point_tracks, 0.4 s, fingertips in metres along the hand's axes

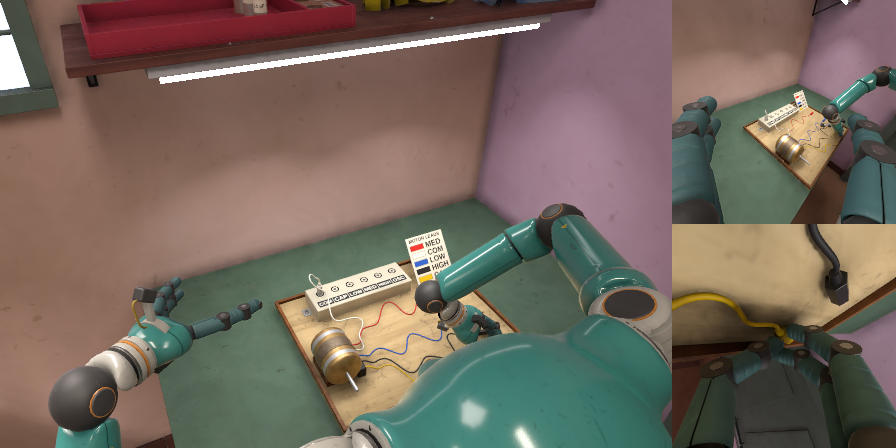R 379 288 1196, 74 56 38, 32 -78 54, 0, tips 0 -9 143, 12 9 147, -12 -3 141. L -191 114 785, 43 -37 82, 90 12 -42, 126, tips 0 75 145, 12 -74 147, -12 -74 147. Base. Camera 951, 0 -82 -57
0: (464.3, 321.5, 1.150)
1: (496.6, 350.4, 1.190)
2: (497.9, 342.5, 1.201)
3 thumb: (0.000, -0.009, 0.143)
4 index: (0.012, 0.009, 0.147)
5 middle: (-0.012, -0.003, 0.141)
10: (154.3, 341.4, 0.686)
11: (250.3, 306.2, 0.754)
12: (174.1, 289.0, 0.815)
13 thumb: (0.000, 0.075, 0.145)
14 index: (0.012, -0.074, 0.147)
15 middle: (-0.012, -0.074, 0.147)
base: (0.000, 0.000, 0.000)

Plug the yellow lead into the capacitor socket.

0: (464.5, 317.1, 1.144)
1: (497.1, 346.3, 1.184)
2: (498.4, 338.5, 1.195)
3 thumb: (0.000, 0.006, 0.135)
4 index: (0.012, -0.010, 0.138)
5 middle: (-0.012, -0.008, 0.139)
10: (154.4, 341.1, 0.687)
11: (250.4, 305.9, 0.754)
12: (174.2, 288.8, 0.816)
